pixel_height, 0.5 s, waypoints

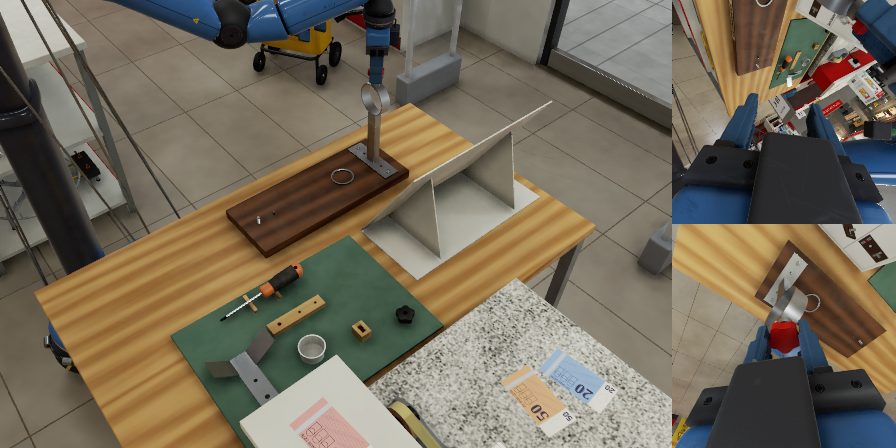R 85 782 1232, 0 100 1, -8 1 -100, 36. L -62 733 1332, 0 63 -78, 56 -65 -52, 62. Base. Camera 1073, -1 72 69, 100 1 0

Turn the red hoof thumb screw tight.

R375072291500631500491 L311030341500500500500 B500500500
